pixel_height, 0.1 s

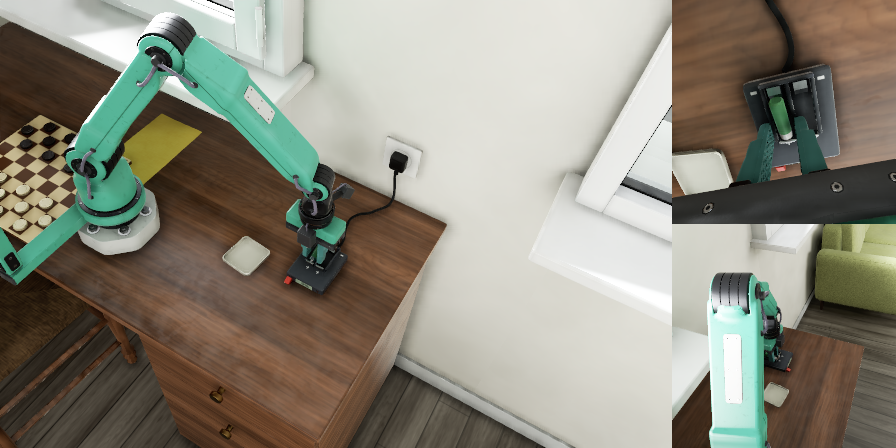R 15 1002 722, 0 100 0, 87 0 -50, 24. Camera 1044, 5 78 62, 100 -6 0

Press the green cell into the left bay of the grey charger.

R314249049
